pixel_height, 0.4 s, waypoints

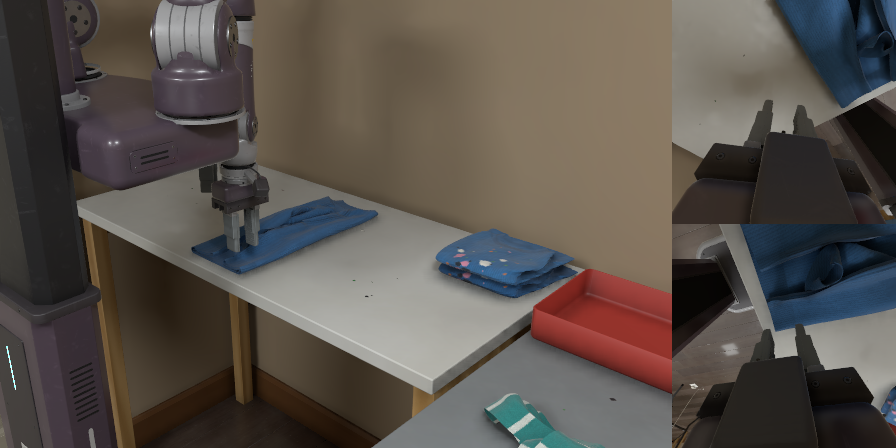R -177 561 1266, 0 100 -1, 73 1 68, 32. L -273 522 1483, -1 100 0, -1 0 -100, 32. Base. Camera 624, 0 38 92, 100 0 0

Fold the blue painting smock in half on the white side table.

R240249047500493500500 L203197089500539500500 B500500500
